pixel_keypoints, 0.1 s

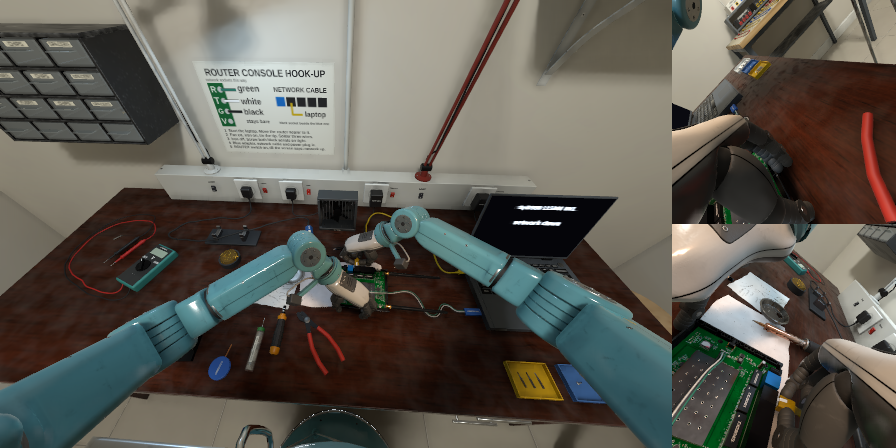R 59 119 652, -2 71 70, -95 -23 21, 0, tips 11 36 106, 18 58 108, 6 41 64. L 36 217 564, 0 70 72, -97 -17 16, 45, tips 17 -18 125, 21 -77 126, 7 -79 125. Base. Head 3 47. Camera 1324, 0 -69 -73

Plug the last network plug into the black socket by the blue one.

R522523496521566496515563496t509516491i504484489m500500500 L516587508499616510527626509t492502500i500500500m497502500 B500500500 E499500
